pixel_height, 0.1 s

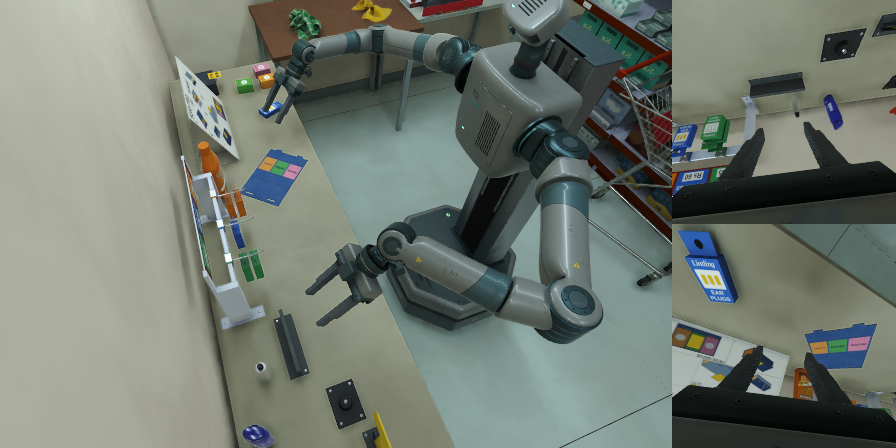R -250 985 1219, -51 75 -41, 64 1 -77, 76. L -47 865 378, -66 71 -25, 35 0 -94, 72. Base. Camera 1093, 0 81 58, 100 0 0

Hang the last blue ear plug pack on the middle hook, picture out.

R272104096502493496500 L316305227 B500500500
